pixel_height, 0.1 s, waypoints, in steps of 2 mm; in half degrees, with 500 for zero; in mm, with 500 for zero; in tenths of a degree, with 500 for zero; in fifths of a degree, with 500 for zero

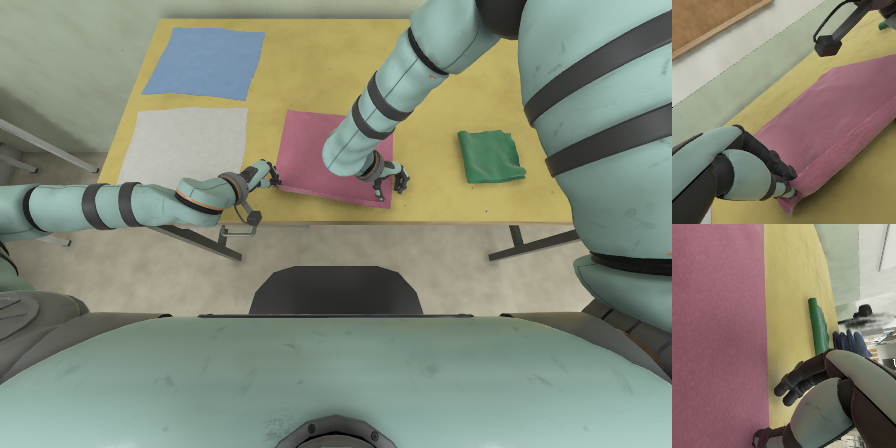R 135 507 254, 24 90 -35, 85 -2 52, 35, tips 13 15 105, 18 63 105, 4 63 106. L -145 495 271, 27 95 16, -29 23 -93, 0, tips 8 -41 104, 18 -40 105, 3 -46 107. Base. Head 0 63. Camera 1323, 0 95 32, 100 0 0

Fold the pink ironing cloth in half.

R398202408502506497501t500500500i500500500m500500500 L276183414501500500500t510466479i495523486m502516491 B500500500 E500499
